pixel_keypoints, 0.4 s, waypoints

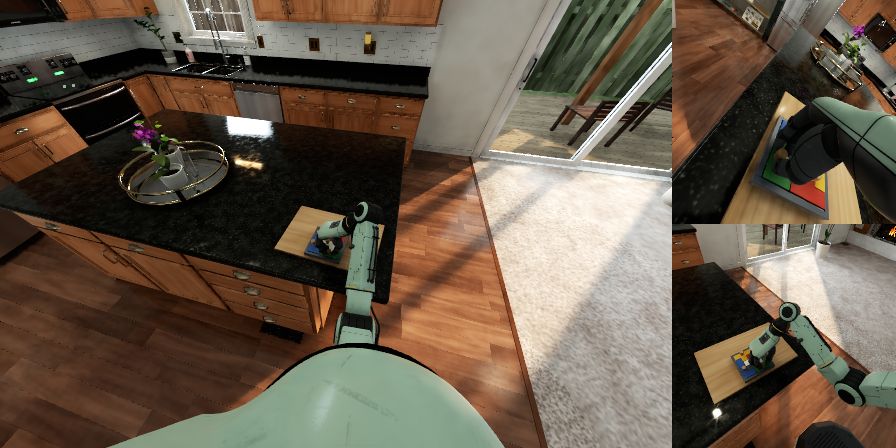R -26 105 884, -2 68 73, -93 -28 23, 15, tips 20 38 149, 31 73 150, 8 72 150, -13 52 67. Base. Camera 779, 0 -67 -74

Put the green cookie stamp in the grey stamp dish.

R493506494498539493487534496t500498500i500502500m500503500r500497509 B500500500
